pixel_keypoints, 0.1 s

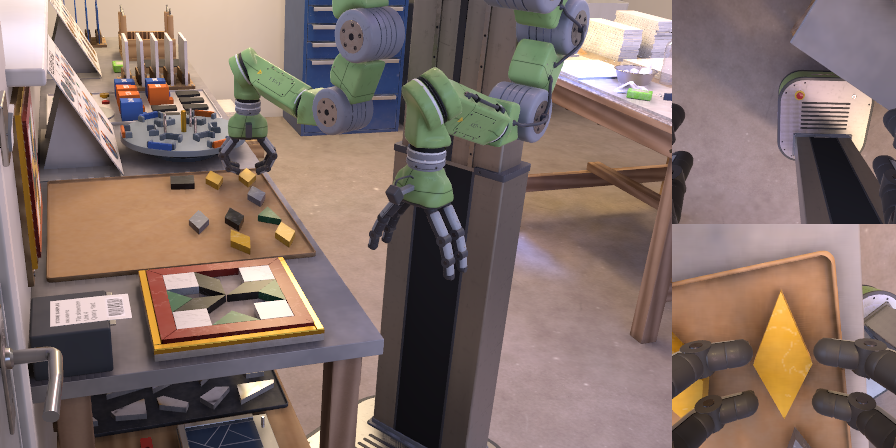R -212 -124 1910, -5 92 40, 99 -2 15, 35, tips 19 -26 131, 18 25 131, -18 26 131, -18 -25 131. L 130 47 1277, -5 92 40, -76 -29 59, 126, tips 18 74 147, 18 -74 147, -18 -74 147, -18 74 147. Base. Camera 682, 5 -92 -40

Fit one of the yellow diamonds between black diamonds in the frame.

R412355502399427502425427502t500500500i500500500m500500500r500499501 L586438500544521500617564500 B500500500
